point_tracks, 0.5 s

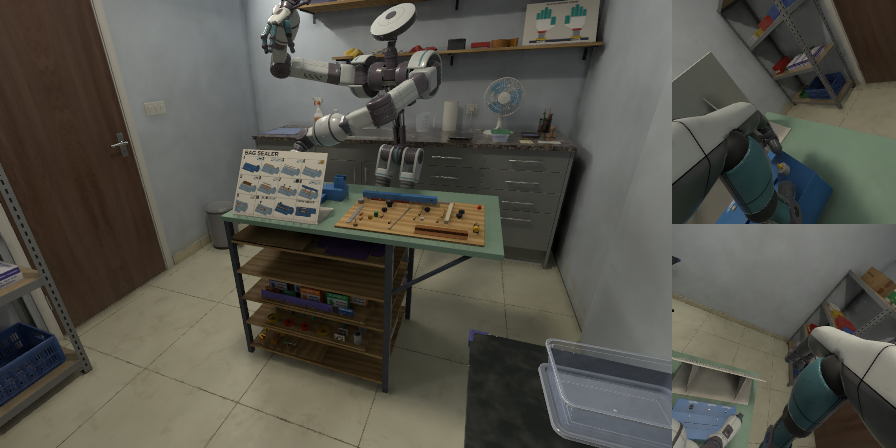R -247 -787 1527, 4 91 41, -62 34 -70, 119, tips 21 -14 152, 30 130 154, 6 130 155. L -270 -218 1750, -6 97 24, 78 -11 61, 29, tips 24 -22 133, 25 -88 135, 9 -54 92. Base. Camera 1395, -4 -91 -41
0: (277.2, 17.1, 1.477)
1: (291.2, 48.4, 1.575)
2: (268.3, 47.7, 1.478)
3: (0.021, -0.014, 0.152)
4: (0.030, 0.130, 0.154)
5: (0.006, 0.130, 0.155)
10: (283.1, 157.2, 1.721)
11: (286.8, 180.7, 1.765)
12: (278.4, 181.0, 1.735)
13: (0.024, -0.022, 0.133)
14: (0.025, -0.088, 0.135)
15: (0.009, -0.054, 0.092)
base: (0.000, 0.000, 0.000)

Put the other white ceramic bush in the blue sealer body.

0: (277.1, 17.1, 1.477)
1: (291.1, 48.4, 1.575)
2: (268.3, 47.7, 1.478)
10: (283.8, 145.1, 1.690)
11: (287.2, 169.4, 1.733)
12: (279.2, 169.4, 1.705)
13: (0.025, -0.026, 0.134)
14: (0.025, -0.089, 0.135)
